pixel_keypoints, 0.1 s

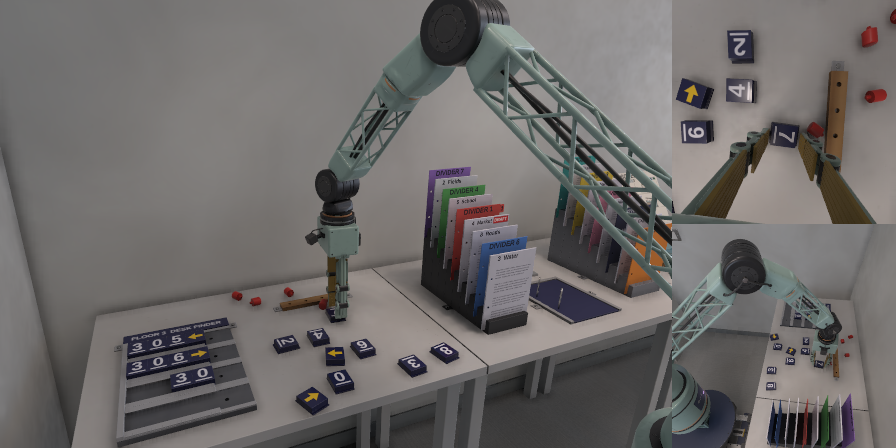R 4 220 1238, 0 95 31, -28 -30 91, 59. Base. Camera 639, 0 -95 -31

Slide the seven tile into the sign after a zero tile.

R500561502506632499496610505 B500500500
